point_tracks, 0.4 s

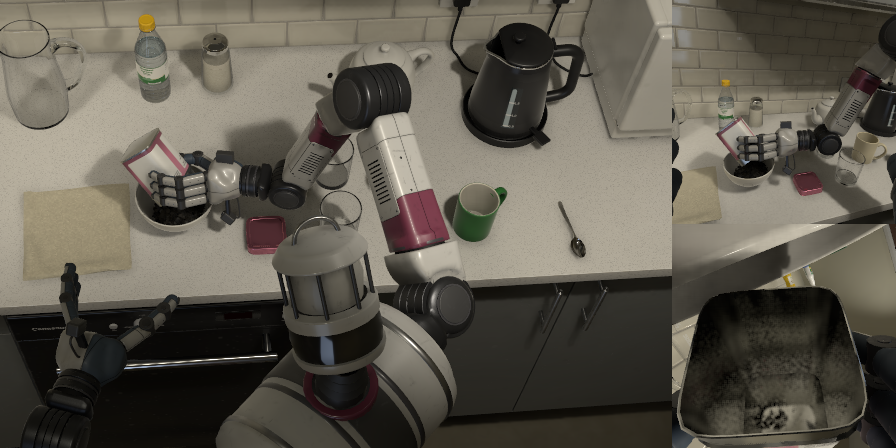R -315 -93 1924, -99 -9 12, -15 59 -79, 68, tips 0 -47 145, 23 39 147, 0 39 147, -23 39 147. L -310 99 1490, 23 -76 61, 97 21 -11, 126, tips 0 76 145, 23 -74 147, 0 -74 147, -23 -74 147. Camera 1695, 5 -55 -83
0: (228.0, 178.1, 1.910)
1: (171.3, 159.7, 1.959)
2: (157.9, 186.0, 1.889)
3: (0.000, -0.047, 0.145)
4: (0.023, 0.039, 0.147)
5: (0.000, 0.039, 0.147)
6: (-0.023, 0.039, 0.147)
10: (87.5, 362.8, 1.417)
11: (167.5, 303.3, 1.482)
12: (70.6, 281.2, 1.497)
13: (0.000, 0.076, 0.145)
14: (0.023, -0.074, 0.147)
15: (0.000, -0.074, 0.147)
16: (-0.023, -0.074, 0.147)

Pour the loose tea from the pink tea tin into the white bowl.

0: (227.3, 178.1, 1.904)
1: (171.1, 163.5, 1.954)
2: (158.0, 180.3, 1.891)
3: (0.000, -0.026, 0.142)
4: (0.023, 0.028, 0.146)
5: (0.000, 0.028, 0.146)
6: (-0.023, 0.027, 0.146)
